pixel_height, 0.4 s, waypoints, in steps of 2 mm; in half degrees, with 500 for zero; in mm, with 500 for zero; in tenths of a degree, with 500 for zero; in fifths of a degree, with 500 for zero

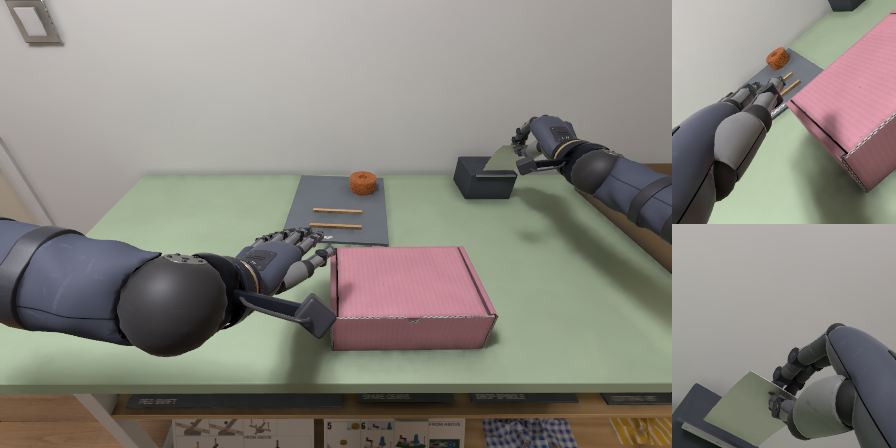R 404 295 685, 0 66 75, 0 -75 66, 0, tips 15 42 123, 23 53 124, 6 53 124, -10 43 56, -22 41 51. L -54 353 302, 14 96 23, -22 26 -94, 30, tips 55 -104 74, 27 -143 97, 4 -153 102, -18 -145 97, -40 -123 85. Base. Head -3 36. Camera 1268, 0 59 80, 100 0 0

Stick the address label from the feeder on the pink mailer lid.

R519145488500500500500t501508497i499495498m500497499r500500500l501499501 L296299457t500500500i500500500m500500500r500500500l500500500 B499500500
